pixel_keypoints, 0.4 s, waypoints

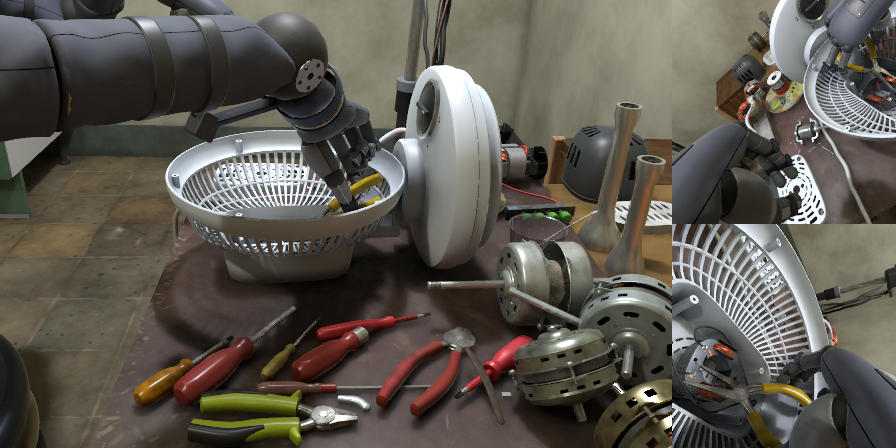R 19 -28 739, 42 81 42, -5 -44 90, 67, tips 15 4 125, 24 85 126, 6 87 126, -10 40 66, -21 39 59. L -172 -193 869, -2 89 45, -100 -1 -3, 12, tips 15 -33 124, 24 -61 126, 7 -60 125, -10 -40 66, -22 -39 60. Camera 396, 2 -89 -45

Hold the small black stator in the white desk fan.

R470323499518484502513441497t500501500i500498500m500499499r500500499l500500500 L365146500362283500382283500t500500500i500500500m500500500r500500500l501500500
